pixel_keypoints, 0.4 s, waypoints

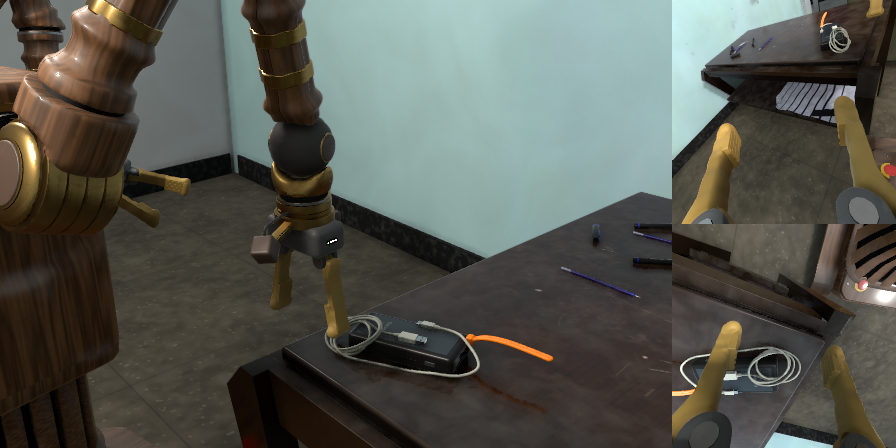R -33 106 879, 2 93 37, -71 -25 66, 87. L -273 -37 1167, 93 35 -7, -24 47 -85, 100. Camera 518, -3 -93 -37

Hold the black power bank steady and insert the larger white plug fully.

R497439495515603490484556502 L307456460357524453391475453
